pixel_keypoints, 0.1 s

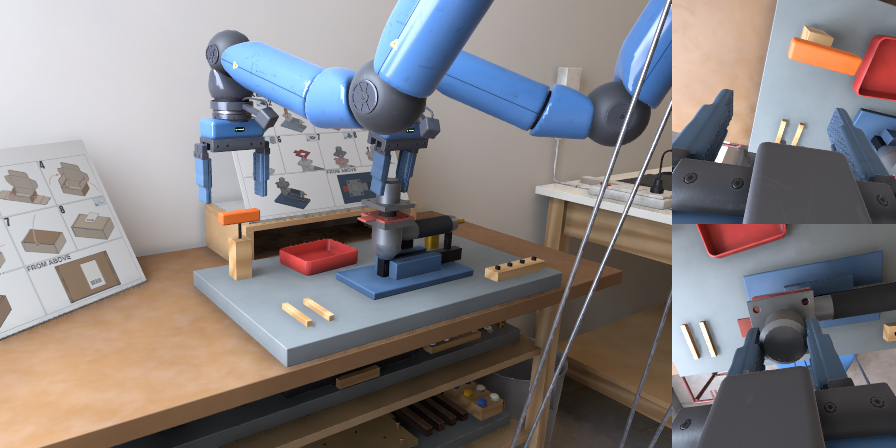R 95 -68 1029, -13 90 42, 83 -13 55, 43. L -173 -54 990, -3 96 27, 79 -14 59, 94. Base. Camera 419, 2 -96 -27

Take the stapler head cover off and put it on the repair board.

R566318494542420497565416492 L410343502437443507384456495 B500500500
